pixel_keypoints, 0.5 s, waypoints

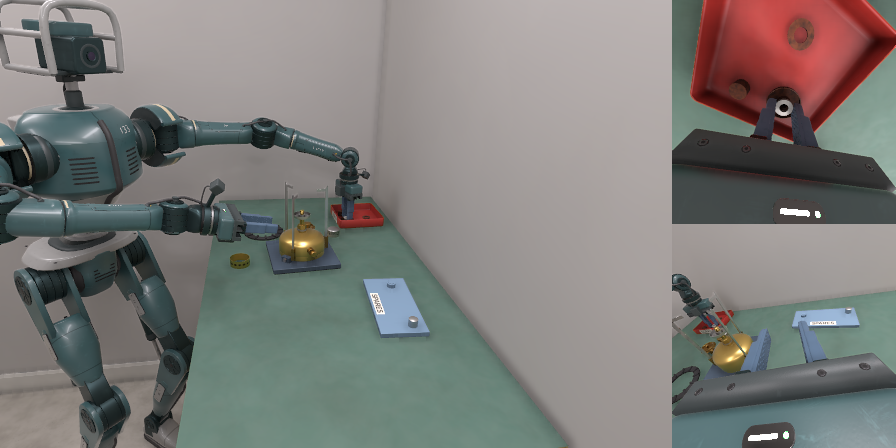R -154 1 993, 90 8 44, 38 37 -85, 40. L 41 -34 1541, -3 92 38, 50 35 -80, 23. Base. Camera 590, 4 -92 -38

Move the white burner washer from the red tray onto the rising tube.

R380493500 L492393390492448399489446387
